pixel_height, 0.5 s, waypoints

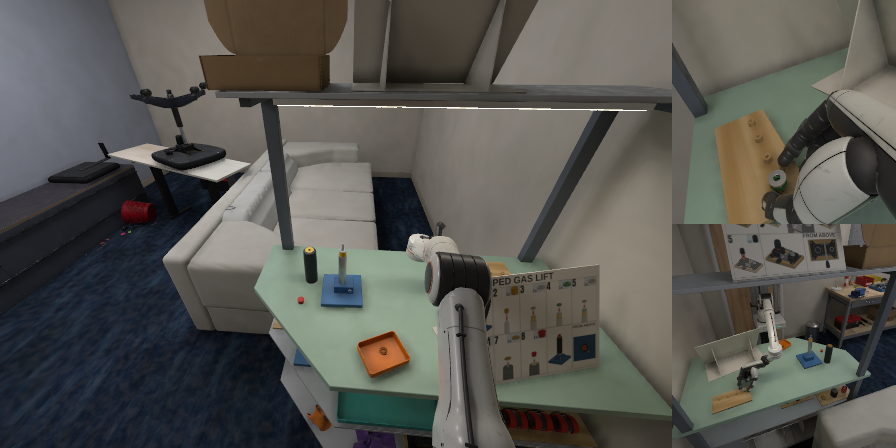R 523 727 749, 47 70 53, 74 0 -67, 20, tips 21 38 176, 22 96 178, 9 61 105, -14 57 93, -30 56 84. Base. Camera 762, 0 56 83, 100 0 0

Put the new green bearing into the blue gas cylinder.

R465269036500500500501t500500500i500500500m500500500r500500500l500500500 B500500500
